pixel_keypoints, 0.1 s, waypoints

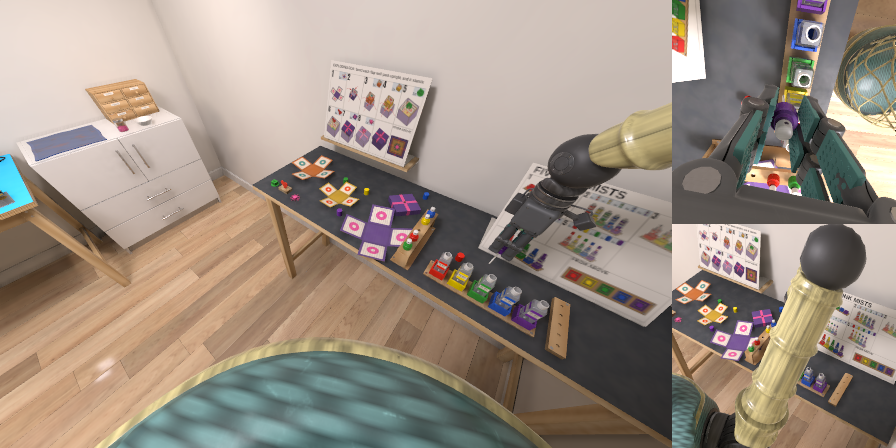R 411 53 542, 0 68 74, -74 50 -46, 23. Camera 623, 0 -69 -73

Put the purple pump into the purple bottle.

R715489468680538464678546480
